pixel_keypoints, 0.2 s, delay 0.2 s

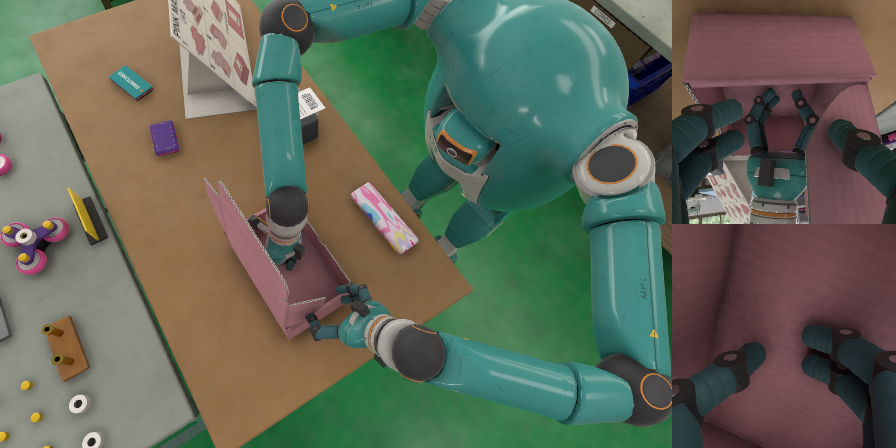R -122 99 888, -17 55 82, 51 -66 55, 24, tips 0 -21 146, 12 20 146, -12 20 146. L -12 152 753, -53 -10 84, -77 48 -42, 58, tips 0 40 145, 12 -36 147, -12 -36 146. Base. Camera 1678, 5 -41 -91

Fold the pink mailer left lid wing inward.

R448526512438580509450556513t500500500i500505502m500508503 L518596525459610496487581514t500495500i500500500m500500500
